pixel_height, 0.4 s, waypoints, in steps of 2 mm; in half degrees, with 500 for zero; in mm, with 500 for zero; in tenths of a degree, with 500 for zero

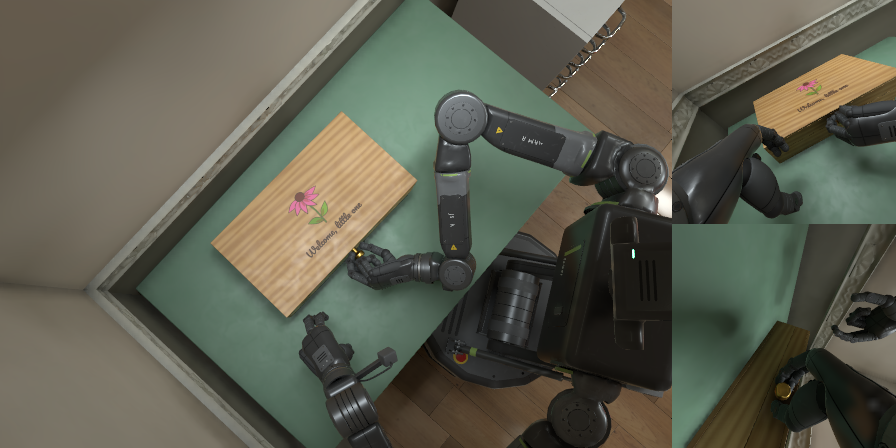R 52 1253 131, -65 42 63, -69 0 -72, 19, tips 16 29 124, 25 66 126, 6 60 121, -10 42 57, -22 41 51. L 0 1177 -41, 17 97 17, 70 0 -71, 59, tips 15 -10 124, 24 -84 125, 6 -84 125, -10 -40 66, -22 -39 59. Base. Camera 2115, 0 99 15, 100 0 0

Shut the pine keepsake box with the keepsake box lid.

R357252431500500500545t499482500i499517500m501539503r500499507l500499505 L334333469500500500499t500500500i500500500m500500500r500500500l500500500 B500500500
